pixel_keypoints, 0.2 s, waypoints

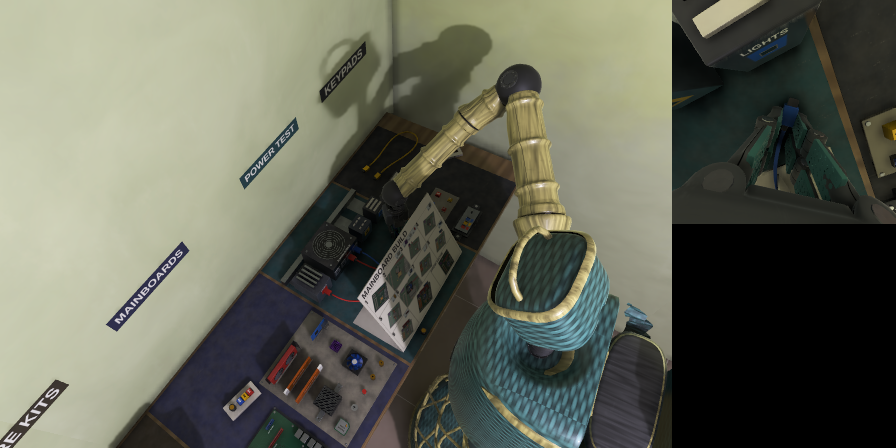R 219 20 1725, 12 52 84, 97 -25 2, 16. Base. Camera 1513, -11 -52 -85

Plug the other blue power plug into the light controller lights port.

R558479498556507498561505498 B500500500
